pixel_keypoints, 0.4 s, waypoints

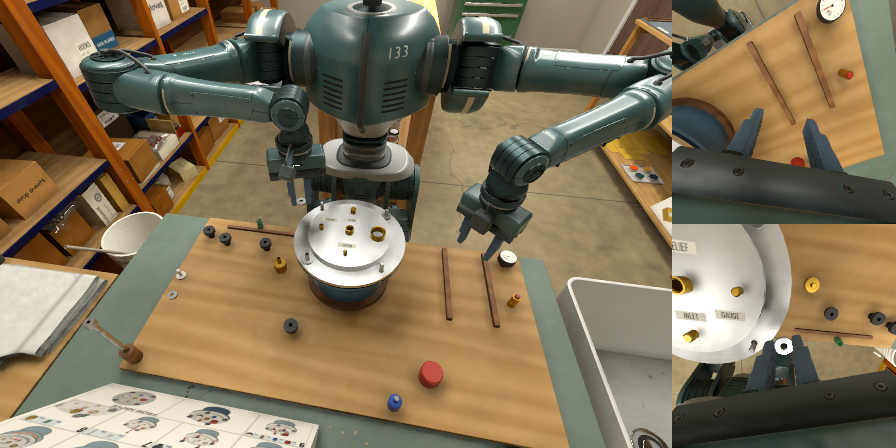R -78 -56 690, 0 68 73, -99 12 -11, 20. L 284 43 637, 1 68 74, 65 56 -52, 49. Base. Camera 676, -1 -68 -74

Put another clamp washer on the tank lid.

R477378512486445514473451508 L659466500
